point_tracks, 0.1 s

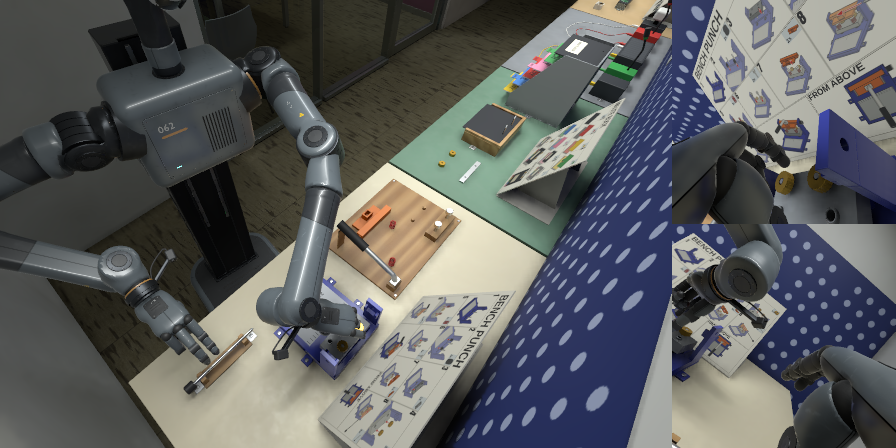R -294 249 716, 34 79 52, 66 19 -72, 96, tips 17 -13 122, 29 106 123, 6 107 125, -13 40 67. L 19 253 810, 15 38 91, -98 -2 17, 47, tips 17 -3 124, 27 -89 125, 6 -44 75, -13 -40 67. Base. Camera 874, 4 -59 -80
0: (163.2, 302.6, 0.654)
1: (187.7, 328.7, 0.757)
2: (207.8, 352.8, 0.674)
3: (0.017, -0.013, 0.122)
4: (0.029, 0.106, 0.123)
5: (0.006, 0.107, 0.125)
6: (-0.013, 0.040, 0.067)
10: (335.5, 322.5, 0.701)
11: (329.4, 326.9, 0.816)
12: (356.7, 329.1, 0.804)
13: (0.017, -0.003, 0.124)
14: (0.027, -0.089, 0.125)
15: (0.006, -0.044, 0.075)
16: (-0.013, -0.040, 0.067)
base: (0.000, 0.000, 0.000)

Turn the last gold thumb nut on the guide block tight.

0: (163.2, 302.7, 0.654)
1: (187.7, 328.9, 0.757)
2: (207.8, 352.9, 0.674)
4: (0.029, 0.106, 0.124)
10: (345.1, 318.4, 0.696)
11: (335.6, 323.5, 0.811)
12: (362.9, 328.5, 0.799)
13: (0.017, -0.004, 0.124)
14: (0.028, -0.089, 0.125)
15: (0.006, -0.044, 0.076)
16: (-0.013, -0.040, 0.066)
